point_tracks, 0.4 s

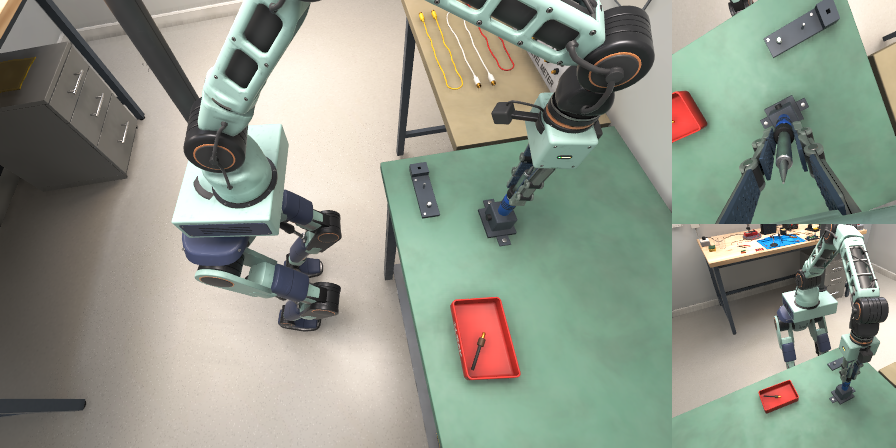R 337 -65 628, 10 46 88, 11 -89 45, 27. Base. Camera 696, -11 -46 -88
0: (547.2, 144.5, 0.522)
1: (519.6, 198.3, 0.618)
2: (516.1, 177.1, 0.639)
base: (0.000, 0.000, 0.000)

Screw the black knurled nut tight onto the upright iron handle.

0: (546.7, 142.6, 0.522)
1: (515.9, 200.2, 0.615)
2: (518.9, 172.9, 0.641)
